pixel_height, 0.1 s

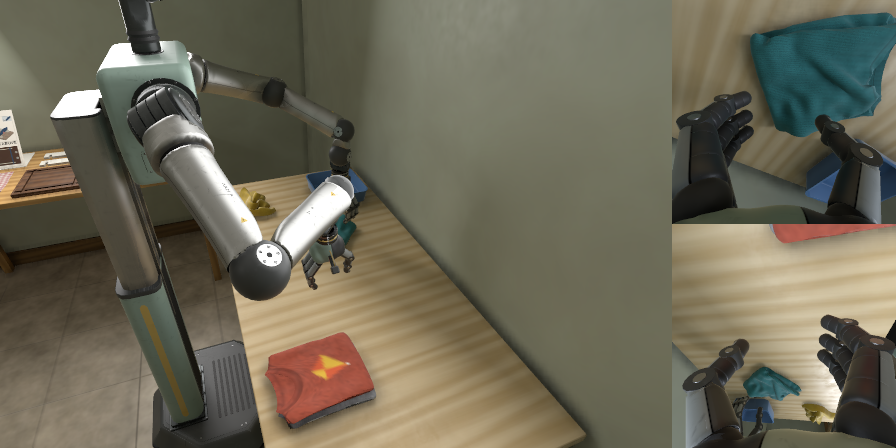R -16 720 799, 4 98 17, -94 10 -31, 82, tips 0 -51 145, 23 49 146, 0 49 146, -23 49 147. L 16 778 1197, 0 100 1, -76 0 65, 73, tips 0 46 145, 23 -45 147, 0 -45 147, -23 -45 146. Base. Camera 897, 0 57 82, 100 0 0

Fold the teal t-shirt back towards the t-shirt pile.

R324276176489499503499t500500500i500500500m500500500r500500500 L342214112499484499502t500501500i500499500m500500500r500499500 B500500500
